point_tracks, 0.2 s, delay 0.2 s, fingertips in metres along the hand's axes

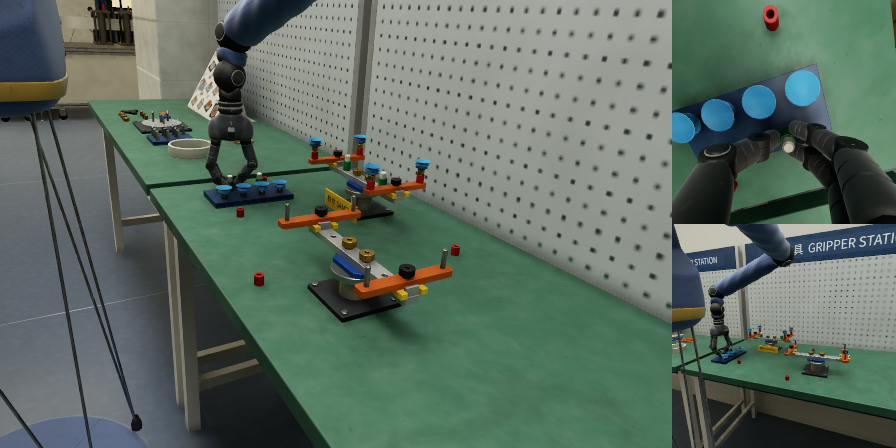R -271 -113 1295, -6 92 38, -99 0 -17, 8, tips 0 -15 176, 15 15 178, -15 15 178. Base. Camera 446, 6 -92 -38
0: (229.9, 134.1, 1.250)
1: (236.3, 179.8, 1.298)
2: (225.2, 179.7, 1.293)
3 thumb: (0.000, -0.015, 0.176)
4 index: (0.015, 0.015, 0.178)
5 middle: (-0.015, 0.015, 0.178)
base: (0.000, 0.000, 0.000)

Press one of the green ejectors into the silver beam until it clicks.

0: (230.1, 133.2, 1.249)
1: (234.9, 179.0, 1.297)
2: (227.1, 178.9, 1.293)
3 thumb: (0.000, -0.011, 0.174)
4 index: (0.015, 0.010, 0.177)
5 middle: (-0.015, 0.010, 0.176)
